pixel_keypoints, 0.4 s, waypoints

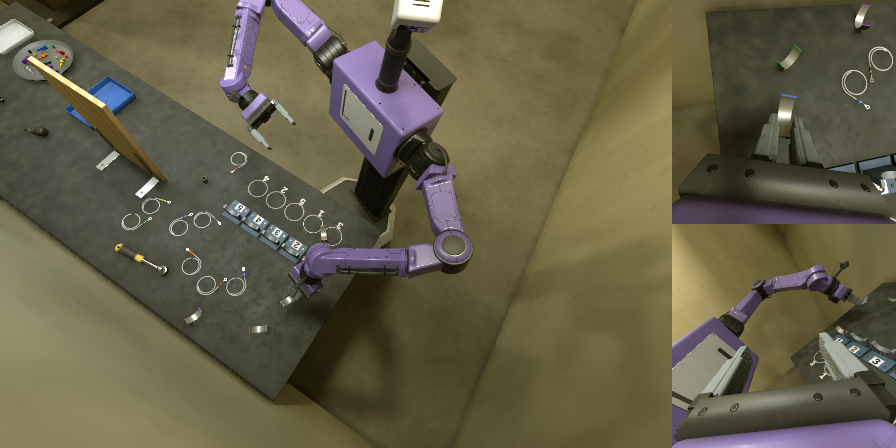R -172 -275 982, 67 73 -12, -72 68 12, 94. L -133 223 1013, -46 60 65, -62 -74 25, 19. Base. Camera 1132, 8 -37 -93

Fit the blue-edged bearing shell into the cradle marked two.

R418323500 L479564496458574505460588504 B500500500
